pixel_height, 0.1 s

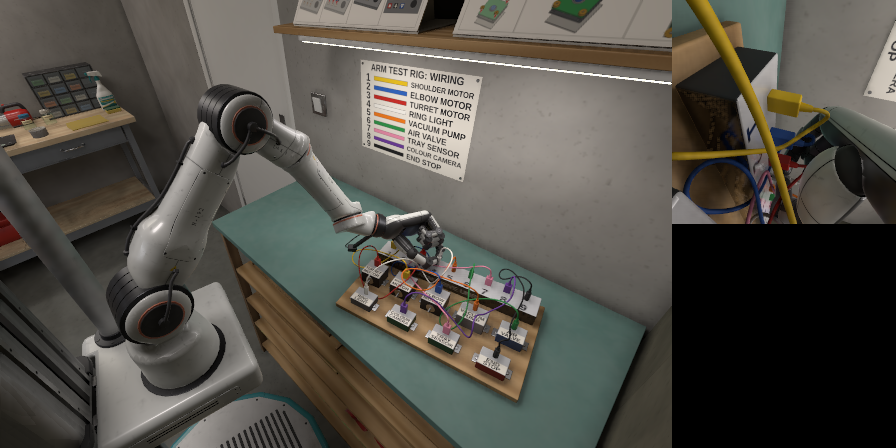R 248 660 680, 67 48 -56, 65 -3 76, 0, tips 23 53 155, 27 78 158, 9 64 89, -14 61 79, -32 59 72. Base. Camera 731, -4 60 80, 100 7 0

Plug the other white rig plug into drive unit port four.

R439260068499500500500t502511495i501488493m500500500r500500500l501500500 B500500500
